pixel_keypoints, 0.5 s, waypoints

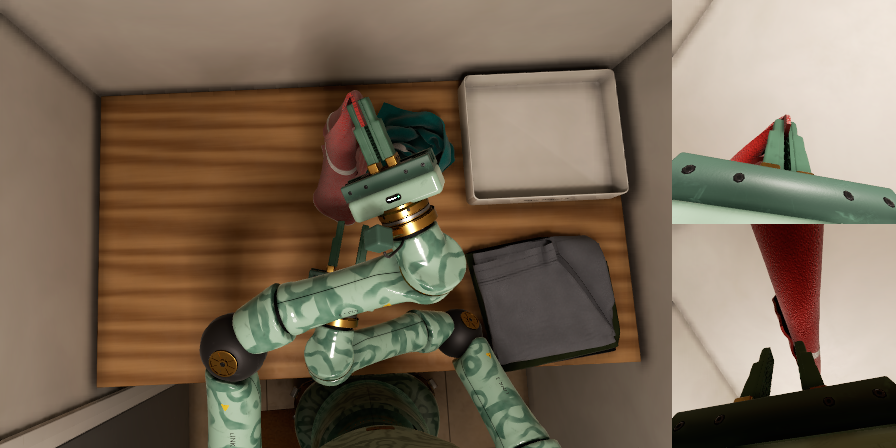R 27 10 857, 18 -98 1, -98 -18 2, 28. L 29 -132 620, -41 -90 -18, 88 -33 -35, 3. Base. Camera 2025, 0 -14 -99

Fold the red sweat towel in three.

R511580503539476503510468503 L564467500532323502518333499 B499500501
